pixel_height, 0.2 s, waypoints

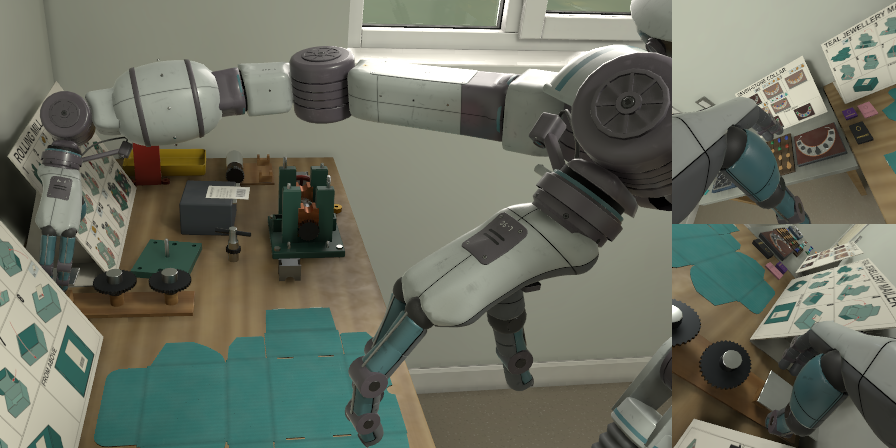R -439 669 1068, -18 98 2, 12 4 -99, 68, tips 21 14 154, 33 102 155, 10 102 154. L 108 387 455, 0 100 0, 93 0 37, 119, tips 21 14 152, 30 -130 154, 6 -130 154. Base. Camera 758, 2 47 88, 100 -5 0

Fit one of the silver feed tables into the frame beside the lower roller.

R059271076501500501501t500500500i500500500m500500500 L445388372 B500500500
